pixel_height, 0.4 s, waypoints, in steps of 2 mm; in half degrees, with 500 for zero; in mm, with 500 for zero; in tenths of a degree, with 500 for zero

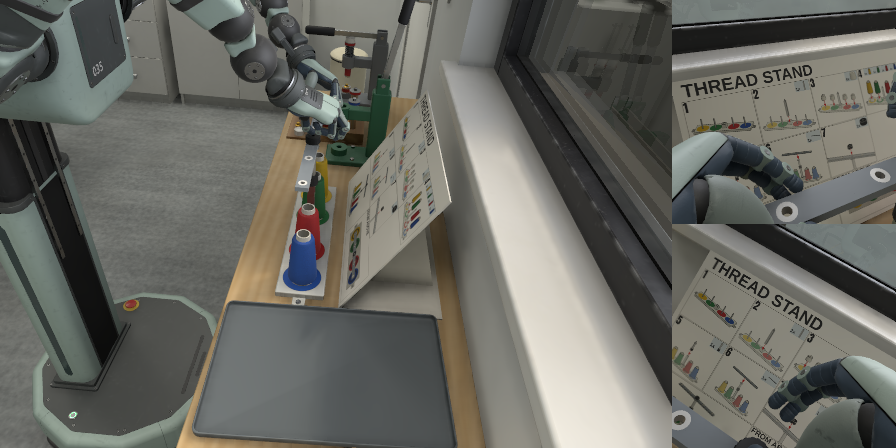R 1 413 784, 6 92 39, 100 -3 -8, 31, tips 15 21 104, 20 64 106, 6 65 105, -8 34 56. L -5 439 920, -5 70 -71, -100 0 7, 22, tips 12 -22 105, 20 -56 105, 6 -57 105, -8 -34 55. Base. Camera 1430, 4 62 78, 100 -7 0

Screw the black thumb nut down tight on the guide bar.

R315132506499499502520t498485500i500499500m500499500r500500500 L318110496500500500499t500499500i500499500m500500500r500500500 B500500500
